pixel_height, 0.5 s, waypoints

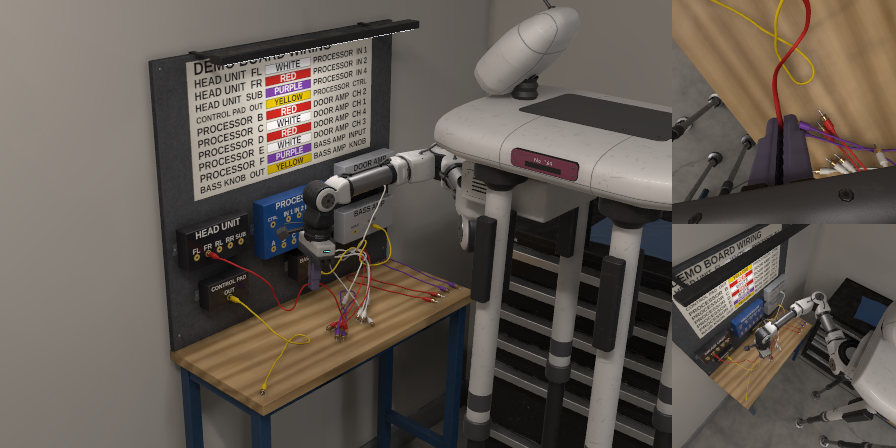R -52 945 1948, -7 100 -4, -44 0 90, 3. Camera 1117, 0 38 93, 100 0 0

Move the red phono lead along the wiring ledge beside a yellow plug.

R279329106504495492498
